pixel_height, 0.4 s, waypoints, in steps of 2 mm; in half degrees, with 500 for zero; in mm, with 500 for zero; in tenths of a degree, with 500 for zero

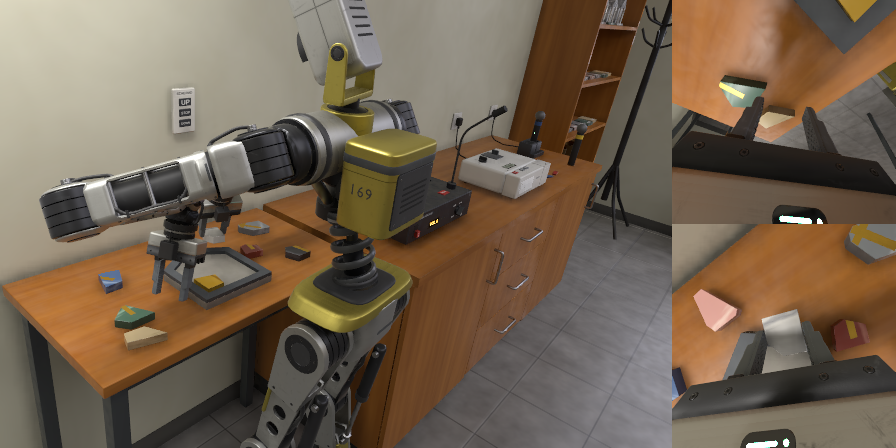R -258 625 1256, -19 93 32, 87 0 50, 47. L -284 629 954, -9 95 -29, 96 0 -28, 52. Base. Camera 1502, 5 41 91, 99 -11 0

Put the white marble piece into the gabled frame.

R223237439500552500490 L152305435501552500499 B500500500
